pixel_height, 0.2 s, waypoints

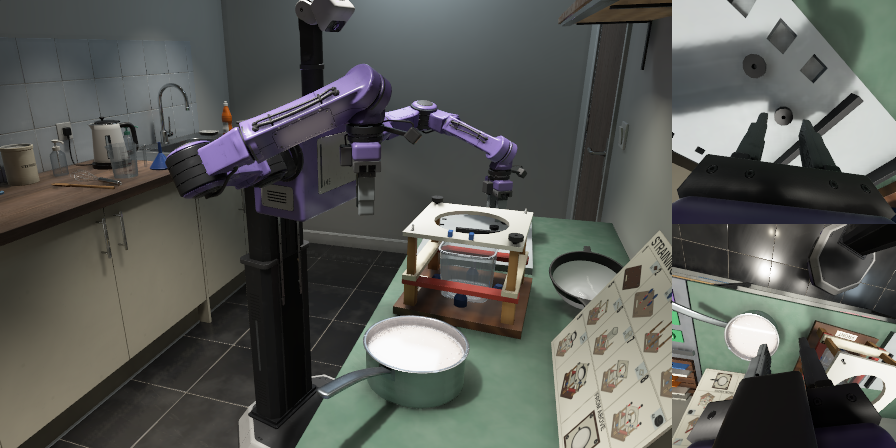R 50 276 913, 0 100 0, -4 0 100, 42. L 504 506 1532, 0 100 0, 18 0 -98, 45. Base. Camera 578, -1 32 95, 100 2 0

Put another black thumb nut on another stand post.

R364204302 L493224037
